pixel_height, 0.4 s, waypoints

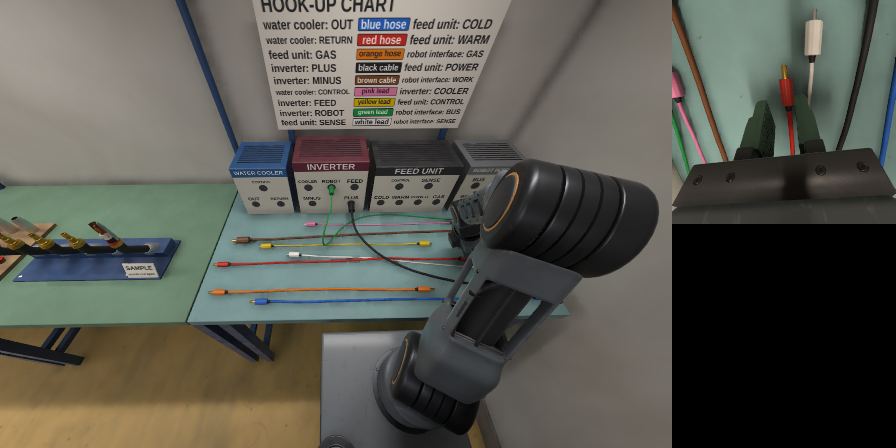R 398 568 381, 39 92 3, 7 1 -100, 24. Base. Camera 628, 0 76 65, 100 0 0

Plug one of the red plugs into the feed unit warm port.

R469249055500506499500 B500500500
